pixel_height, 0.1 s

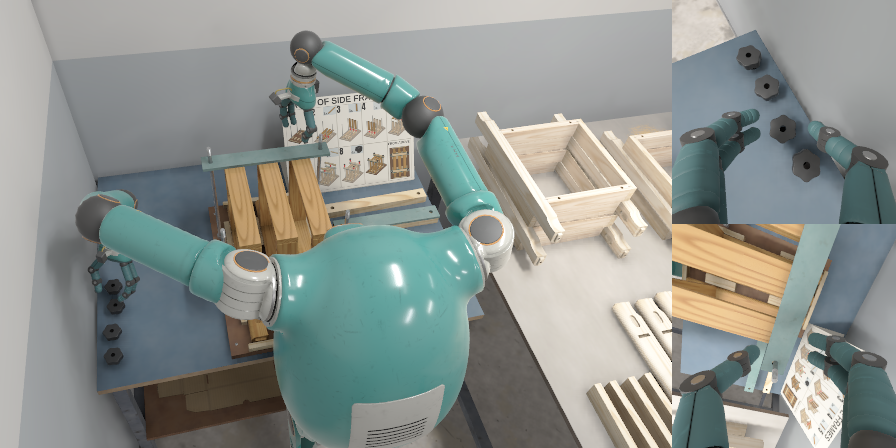R -33 961 1125, -7 100 0, -58 -4 81, 53, tips 0 -36 145, 12 34 147, -12 35 147. L -489 1276 831, -16 83 -54, -96 0 28, 53, tips 0 36 145, 12 -35 146, -12 -34 147. Base. Camera 1360, 5 76 65, 100 -7 0

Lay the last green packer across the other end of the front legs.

R315122420504455502501t500500500i500500500m500500500 L110290084500500500501t500500500i500499500m500500500 B500500500
